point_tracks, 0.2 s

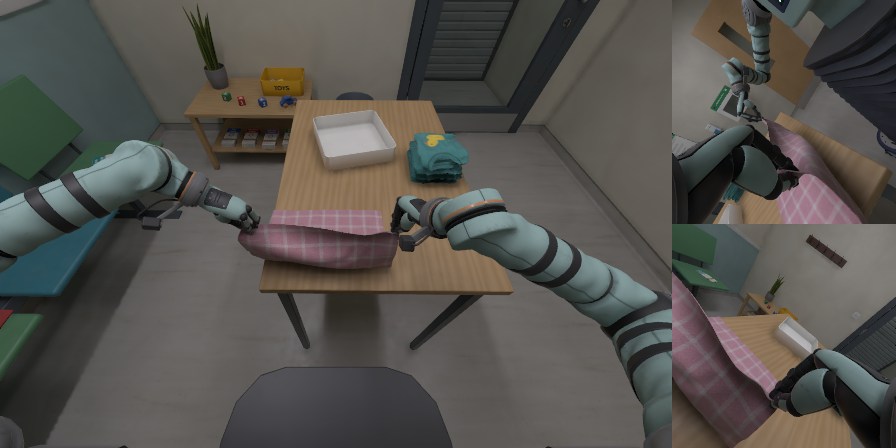R 124 8 523, -17 53 83, -17 -85 51, 0, tips 11 33 105, 17 37 103, 3 39 106. L -179 11 528, 21 50 84, -97 -4 26, 0, tips 11 -31 104, 17 -36 103, 4 -37 105. Base. Head 0 48. Camera 1401, 0 -60 -80
0: (421.0, 190.2, 0.423)
1: (396.2, 231.2, 0.518)
2: (393.4, 223.0, 0.528)
3: (0.011, 0.033, 0.105)
4: (0.017, 0.037, 0.103)
5: (0.003, 0.039, 0.106)
10: (215.0, 194.2, 0.427)
11: (245.6, 228.0, 0.530)
12: (254.0, 228.4, 0.525)
13: (0.011, -0.031, 0.104)
14: (0.017, -0.036, 0.103)
15: (0.004, -0.037, 0.105)
base: (0.000, 0.000, 0.000)
head: (0.001, 0.836)

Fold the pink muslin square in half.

0: (418.4, 186.1, 0.435)
1: (394.7, 227.4, 0.529)
2: (392.0, 219.4, 0.539)
3: (0.018, 0.069, 0.084)
4: (0.015, 0.017, 0.091)
5: (0.005, 0.027, 0.098)
10: (218.4, 190.8, 0.438)
11: (247.8, 224.2, 0.542)
12: (256.0, 224.6, 0.537)
13: (0.015, -0.051, 0.096)
14: (0.015, -0.025, 0.097)
15: (0.005, -0.030, 0.101)
